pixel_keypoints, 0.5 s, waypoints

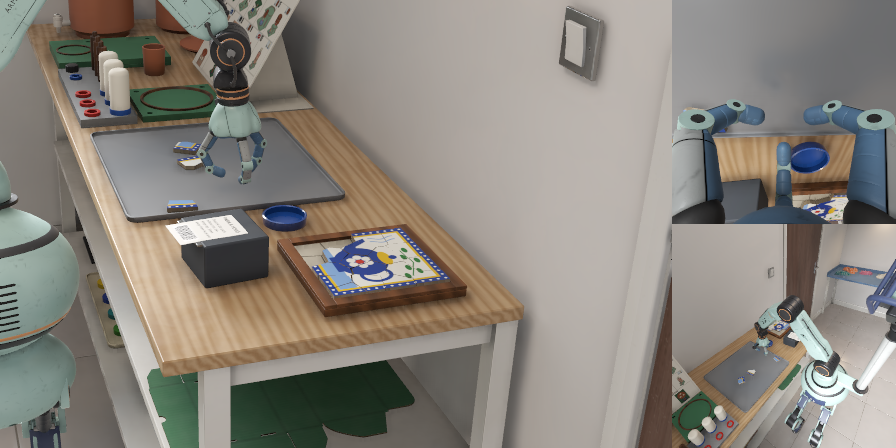R -183 -88 1987, 2 90 43, 99 5 -14, 47, tips 0 -31 133, 28 16 133, -28 16 133. Base. Camera 813, 4 -91 -42

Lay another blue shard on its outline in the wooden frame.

R361313548350405540384392560t500500500i499500500m501500500 B500500500
